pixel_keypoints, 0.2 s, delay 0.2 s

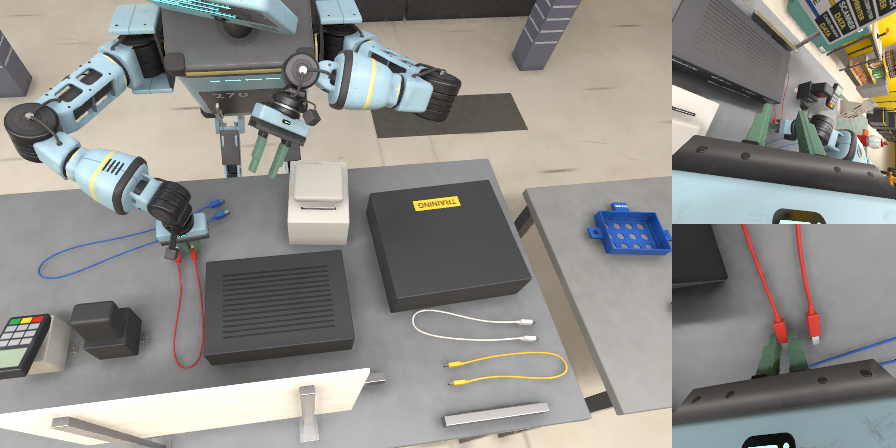R -364 62 1112, -4 52 85, -97 17 -15, 12. L -150 -113 904, -37 91 16, -79 -22 -58, 34. Base. Camera 1012, 5 -52 -85

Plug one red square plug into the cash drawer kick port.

R344494489361530490352533491 L444339509412414508435426508 B500500500
